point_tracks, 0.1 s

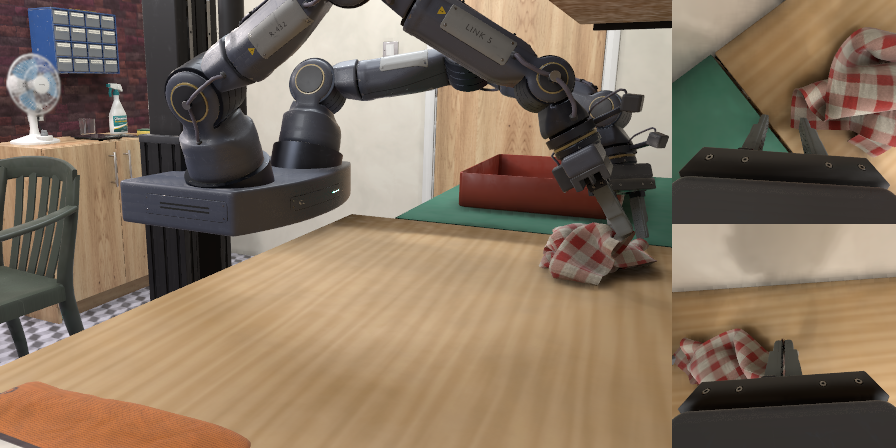R 396 2 858, 48 88 -3, -42 20 -88, 3. L 519 16 1095, 11 98 -14, -93 6 -35, 44. Base. Camera 281, 0 -97 -22
0: (578.8, 148.7, 0.862)
1: (621.1, 222.9, 0.869)
2: (620.9, 226.3, 0.848)
10: (616.9, 166.0, 1.112)
11: (615.0, 233.1, 1.084)
12: (642.8, 230.8, 1.106)
base: (0.000, 0.000, 0.000)

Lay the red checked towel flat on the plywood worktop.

0: (578.9, 148.8, 0.862)
1: (621.2, 223.2, 0.867)
2: (621.0, 226.2, 0.849)
10: (615.5, 166.1, 1.110)
11: (613.5, 233.3, 1.082)
12: (641.4, 231.0, 1.105)
